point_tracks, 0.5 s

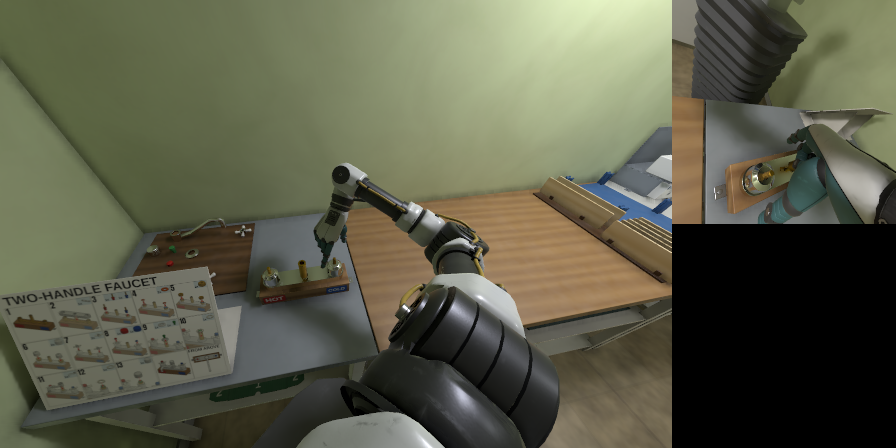R -6 85 684, 0 74 67, -53 57 -63, 72, tips 15 -12 123, 15 106 123, 6 44 74, -10 40 66, -21 39 60. Base. Head -48 42. Camera 689, 0 -74 -67
0: (332.8, 221.6, 0.603)
1: (340.9, 241.4, 0.713)
2: (324.6, 261.0, 0.655)
3: (0.015, -0.012, 0.123)
4: (0.015, 0.106, 0.123)
5: (0.006, 0.044, 0.074)
6: (-0.010, 0.040, 0.066)
7: (-0.021, 0.039, 0.060)
base: (0.000, 0.000, 0.000)
head: (-0.837, 0.733)

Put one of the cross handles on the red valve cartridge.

0: (324.5, 216.2, 0.608)
1: (333.5, 239.7, 0.708)
2: (317.6, 252.5, 0.669)
3: (0.015, 0.005, 0.125)
4: (0.015, 0.088, 0.125)
7: (-0.021, 0.039, 0.059)
head: (-0.835, 0.733)
